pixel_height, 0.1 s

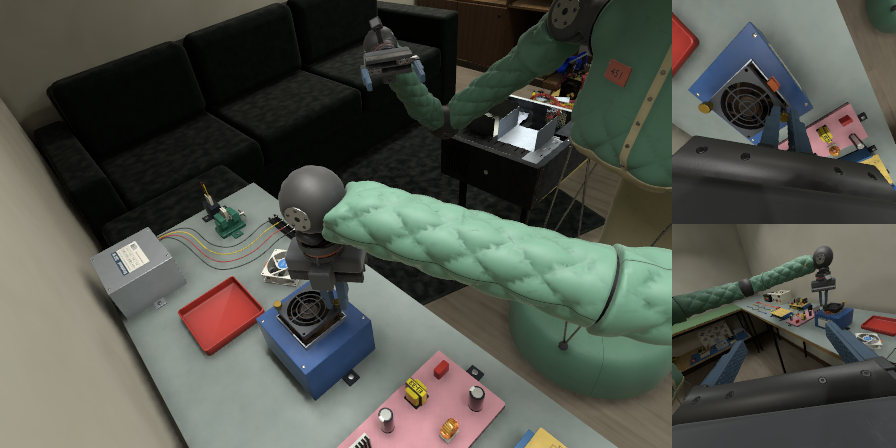R 77 397 934, 8 7 -99, -100 -2 -8, 110. L -79 534 431, 0 100 0, 98 0 -20, 12. Camera 670, -10 65 75, 99 15 0

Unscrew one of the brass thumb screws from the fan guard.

R395080271500500500500 L336299136500444500488
